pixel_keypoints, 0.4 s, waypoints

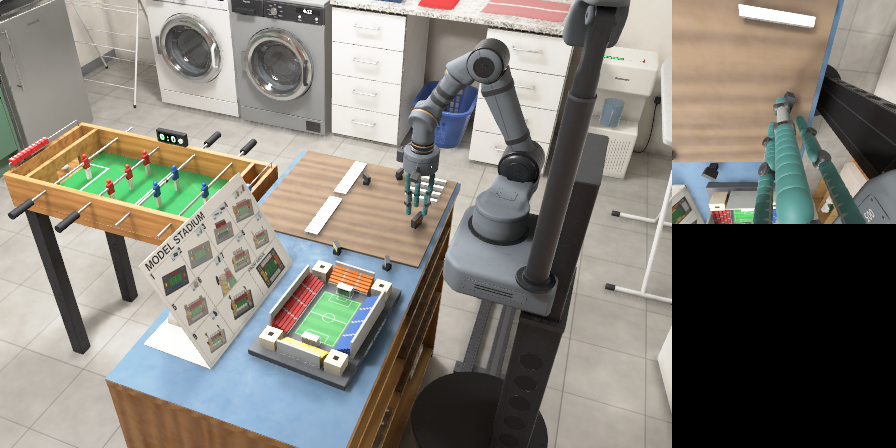R 239 -49 1911, 0 81 59, 89 -26 36, 39. Base. Camera 1173, 1 -80 -60

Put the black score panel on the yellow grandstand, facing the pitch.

R581439512572492513585486511 B500500500
